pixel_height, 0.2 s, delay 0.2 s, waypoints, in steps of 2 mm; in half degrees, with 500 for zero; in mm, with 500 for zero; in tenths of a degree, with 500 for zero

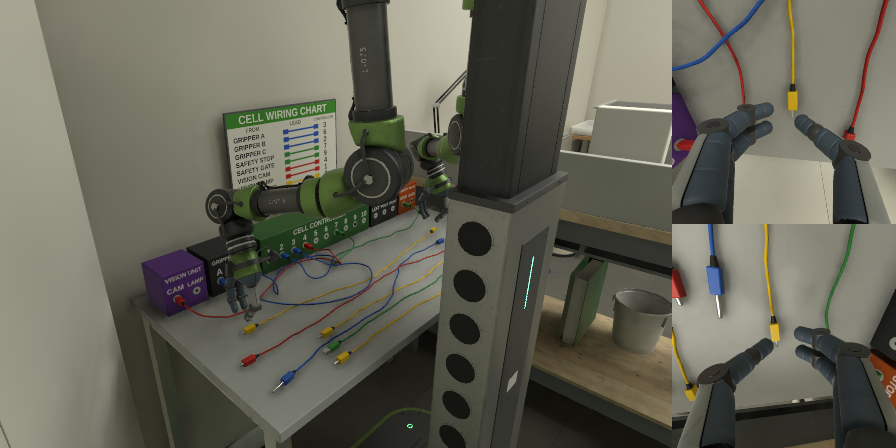R 315 538 1378, -9 99 12, -80 -14 58, 23, tips 0 -20 145, 12 19 146, -12 20 147. L -214 539 826, -13 99 8, 62 14 -78, 23, tips 0 20 145, 12 -20 146, -12 -20 147. Base. Camera 1397, -1 38 93, 100 2 0

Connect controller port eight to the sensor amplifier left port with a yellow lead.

R435217424500512500499t500500500i500499499m500500500 L244314424500488500501t500501500i500500500m500500500 B500500500
